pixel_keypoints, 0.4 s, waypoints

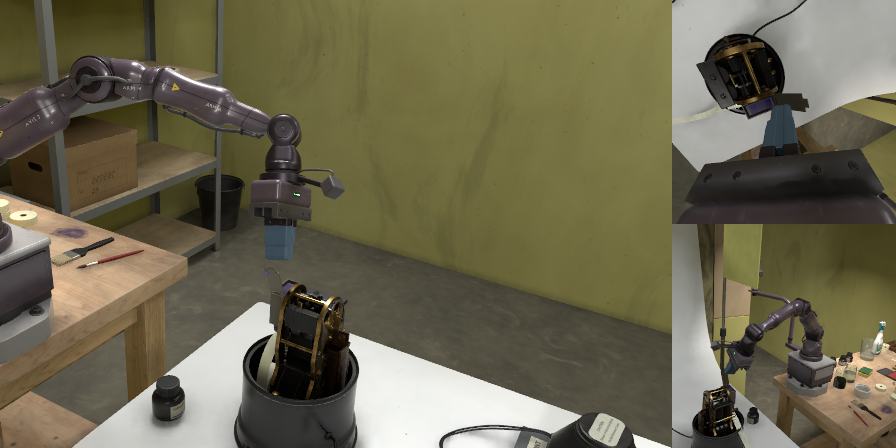R -86 42 943, -4 100 -6, -47 -7 -88, 0. Camera 759, 9 -91 -40

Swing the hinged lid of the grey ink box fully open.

R448406499449523502442523502
